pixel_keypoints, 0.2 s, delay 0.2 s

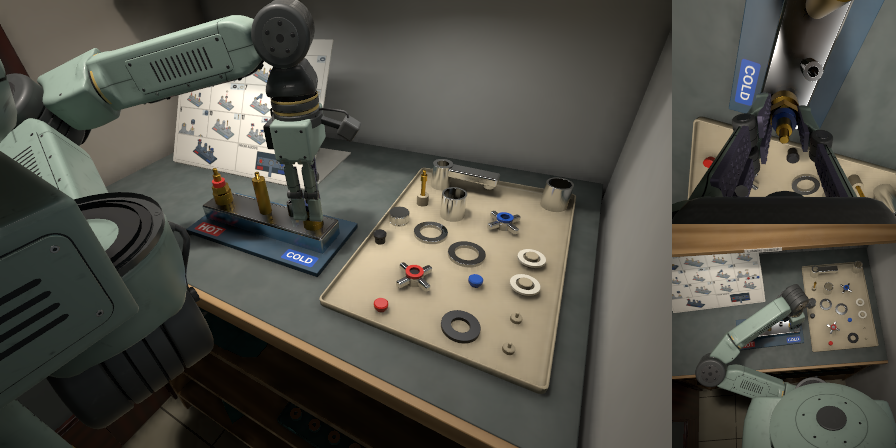R -40 -32 588, 9 80 59, 20 -60 78, 25. Base. Camera 403, -9 -80 -59

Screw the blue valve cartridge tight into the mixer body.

R463362501464473521484462482
